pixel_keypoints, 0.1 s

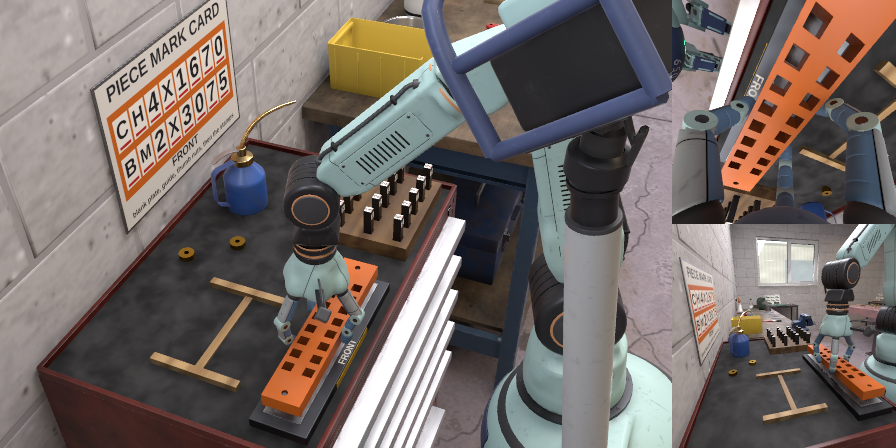R -27 153 1192, 1 77 64, -92 -24 30, 71, tips 0 -44 148, 36 24 148, -36 24 148. Base. Camera 933, -2 -77 -64

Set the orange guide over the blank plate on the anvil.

R479560499505660501458639497t500526493i491482497m509482497
